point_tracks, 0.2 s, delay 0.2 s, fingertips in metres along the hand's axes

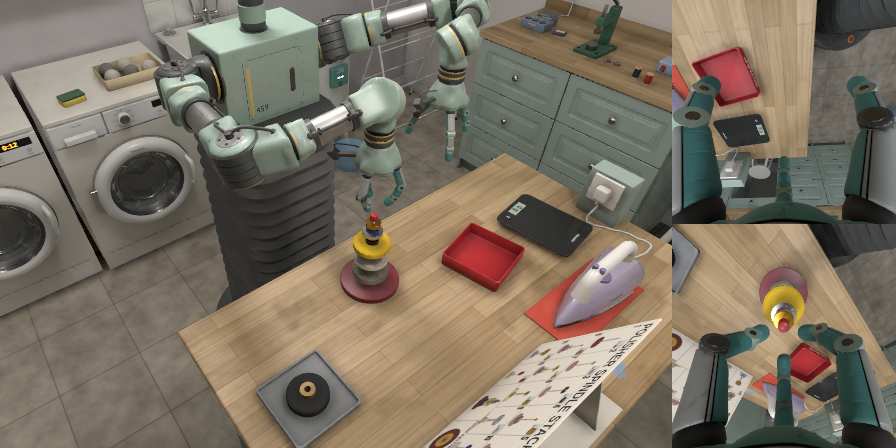R 85 -54 1044, 0 73 68, 58 -56 59, 38, tips 0 -28 147, 23 13 147, -23 13 147. L 257 -214 1177, 0 74 67, -90 -30 33, 142, tips 0 82 147, 71 -41 147, -71 -41 147. Base. Camera 941, 0 -73 -68
0: (377.2, 152.4, 0.962)
1: (366.8, 205.4, 1.027)
2: (381.0, 191.2, 1.061)
3 thumb: (0.000, -0.028, 0.147)
4 index: (0.023, 0.013, 0.147)
5 middle: (-0.023, 0.013, 0.147)
10: (447.6, 90.4, 1.096)
11: (408.7, 128.0, 1.203)
12: (472.7, 143.7, 1.150)
13 thumb: (0.000, 0.082, 0.147)
14 index: (0.071, -0.041, 0.147)
15 middle: (-0.071, -0.041, 0.147)
base: (0.000, 0.000, 0.000)

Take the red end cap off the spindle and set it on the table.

0: (376.2, 169.8, 0.993)
1: (367.7, 218.5, 1.061)
2: (378.0, 208.2, 1.087)
3 thumb: (0.000, -0.020, 0.147)
4 index: (0.016, 0.009, 0.147)
5 middle: (-0.016, 0.009, 0.147)
10: (447.6, 90.5, 1.096)
11: (408.7, 128.0, 1.203)
12: (472.7, 143.8, 1.150)
